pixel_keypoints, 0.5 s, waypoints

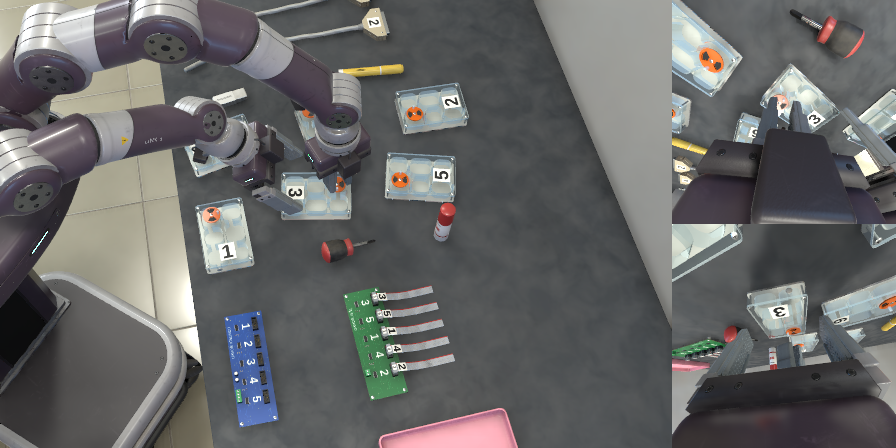R -74 -74 1336, 57 35 74, -2 -90 44, 94. L 2 -75 1336, 0 45 89, -86 45 -23, 20. Camera 2027, 1 -45 -89

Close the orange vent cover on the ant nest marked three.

R409393506455483506456395506 L501377506490442505511427505
